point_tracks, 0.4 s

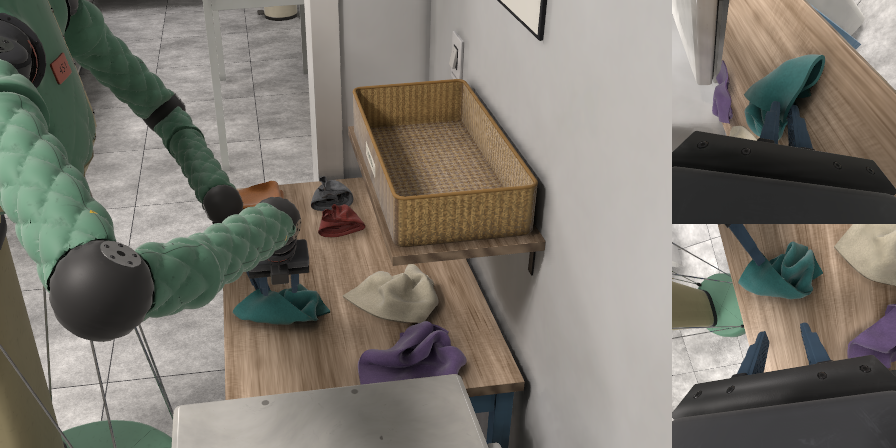R -109 121 1601, -2 60 80, 99 -9 10, 45. L -160 140 1800, 44 88 -19, -35 36 87, 13. Base. Camera 1871, -3 -85 -52
0: (276.5, 250.3, 1.505)
1: (261.9, 287.6, 1.598)
2: (295.5, 284.2, 1.605)
10: (238.5, 238.7, 1.822)
11: (259.4, 289.7, 1.814)
12: (263.5, 285.4, 1.786)
base: (0.000, 0.000, 0.000)

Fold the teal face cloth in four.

10: (237.9, 238.8, 1.825)
11: (259.0, 289.4, 1.814)
12: (262.4, 285.9, 1.791)
